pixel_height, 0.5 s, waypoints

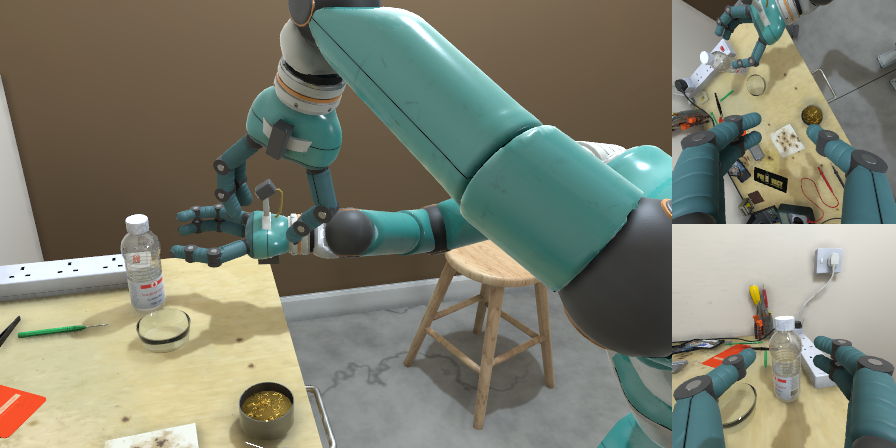R -204 433 765, -100 0 -9, -9 -1 100, 64, tips 0 -40 145, 12 41 147, -12 41 147. L -64 292 568, -28 93 24, 88 35 -33, 49, tips 0 34 145, 12 -33 146, -12 -33 146. Camera 549, 1 47 88, 100 -2 0

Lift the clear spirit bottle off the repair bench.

R147249097500500500495t500501500i500497500m500497500 L266214258500500500501t500500500i500500500m500500500
